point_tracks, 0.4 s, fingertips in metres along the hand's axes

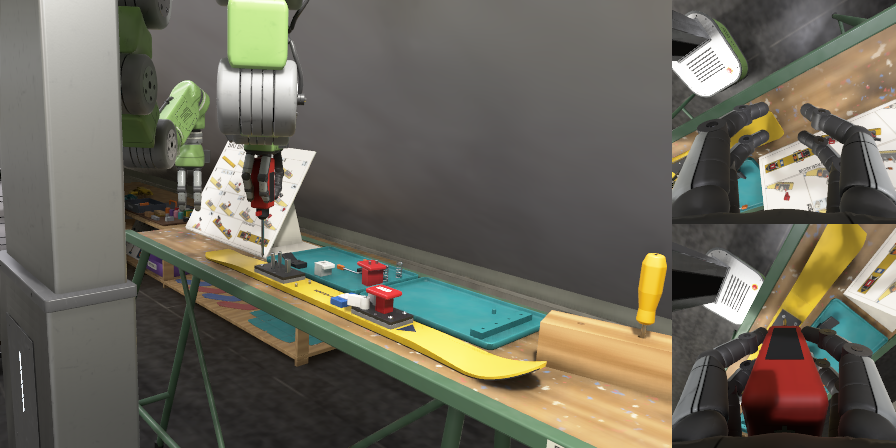R -159 -64 1278, -5 98 20, 25 -18 95, 35, tips 18 -24 146, 18 27 146, -18 26 146, -18 -25 146. L -363 -51 1466, -4 98 20, -20 -21 96, 35, tips 18 26 146, 18 -25 146, -18 -26 146, -18 25 146. Base. Camera 1249, 4 -98 -20
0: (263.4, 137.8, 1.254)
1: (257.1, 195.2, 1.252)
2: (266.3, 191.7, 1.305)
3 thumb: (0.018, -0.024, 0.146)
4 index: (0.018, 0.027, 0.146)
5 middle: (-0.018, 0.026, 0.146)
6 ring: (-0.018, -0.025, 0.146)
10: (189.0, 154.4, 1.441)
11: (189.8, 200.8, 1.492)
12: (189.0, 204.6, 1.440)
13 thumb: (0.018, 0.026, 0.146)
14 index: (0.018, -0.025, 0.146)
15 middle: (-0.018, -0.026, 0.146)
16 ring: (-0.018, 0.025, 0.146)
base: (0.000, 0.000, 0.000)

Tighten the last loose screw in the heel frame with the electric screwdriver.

0: (275.3, 139.4, 1.274)
1: (269.6, 195.4, 1.279)
2: (276.0, 193.0, 1.317)
3 thumb: (0.018, 0.010, 0.129)
4 index: (0.019, -0.023, 0.116)
5 middle: (-0.017, -0.023, 0.116)
6 ring: (-0.017, 0.022, 0.118)
10: (189.0, 154.5, 1.441)
11: (189.8, 200.8, 1.492)
12: (189.0, 204.8, 1.440)
14 index: (0.018, -0.025, 0.147)
